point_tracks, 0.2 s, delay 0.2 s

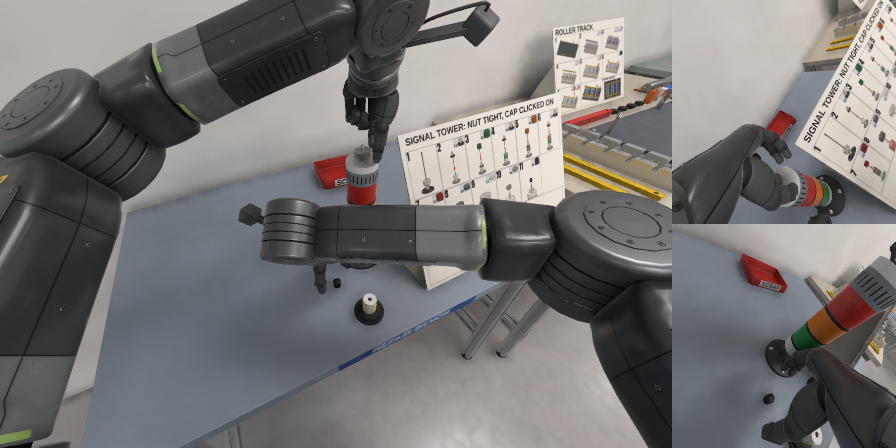R 0 89 519, 5 74 67, 53 -59 61, 78, tips 15 0 124, 24 93 125, 6 93 125, -10 40 66, -22 39 59. L 70 -130 446, 4 74 67, -7 67 -74, 34, tips 13 -21 125, 24 -70 125, 6 -70 125, -10 -40 66, -21 -39 60. Base. Head 13 31. Camera 465, -5 -74 -67
0: (331.5, 223.1, 0.439)
1: (320.8, 287.4, 0.489)
2: (347.9, 252.3, 0.549)
3: (0.015, 0.000, 0.124)
4: (0.024, 0.093, 0.125)
5: (0.006, 0.093, 0.125)
6: (-0.010, 0.040, 0.066)
7: (-0.022, 0.039, 0.059)
10: (382.3, 63.2, 0.366)
11: (377.6, 153.0, 0.426)
12: (376.2, 138.3, 0.466)
13: (0.013, -0.021, 0.125)
14: (0.024, -0.070, 0.125)
15: (0.006, -0.070, 0.125)
16: (-0.010, -0.040, 0.066)
17: (-0.021, -0.039, 0.060)
base: (0.000, 0.000, 0.000)
head: (0.234, 0.544)

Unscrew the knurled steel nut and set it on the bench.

0: (331.4, 223.1, 0.438)
1: (320.7, 287.5, 0.489)
2: (347.9, 252.3, 0.549)
3: (0.015, 0.000, 0.125)
4: (0.024, 0.094, 0.125)
7: (-0.021, 0.039, 0.059)
10: (351.6, 68.0, 0.354)
11: (351.5, 159.2, 0.416)
12: (352.2, 144.2, 0.454)
13: (0.015, -0.024, 0.124)
14: (0.024, -0.069, 0.125)
15: (0.007, -0.070, 0.125)
base: (0.000, 0.000, -0.001)
